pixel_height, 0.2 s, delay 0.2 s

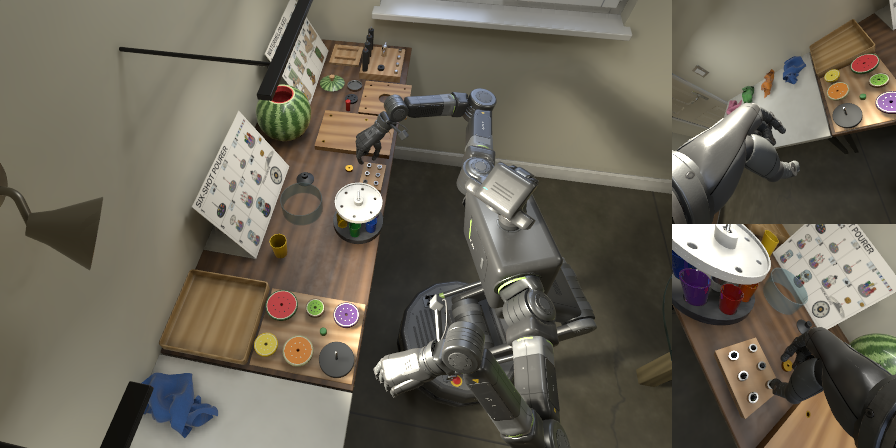R 80 1226 1099, 0 100 0, -93 0 -37, 19, tips 15 23 124, 16 71 125, 7 43 73, -9 40 65, -21 39 59. L 102 994 262, 0 100 0, 99 0 12, 33, tips 15 -13 125, 15 -80 126, 6 -43 74, -10 -41 66, -22 -39 59. Base. Camera 1314, -2 83 55, 100 3 0

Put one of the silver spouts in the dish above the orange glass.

R368160063500500500505t500497501i500503501m500500501r500500500l500500501 L395374320500500500501t500500500i500501500m500500500r500500499l500500500 B500500500
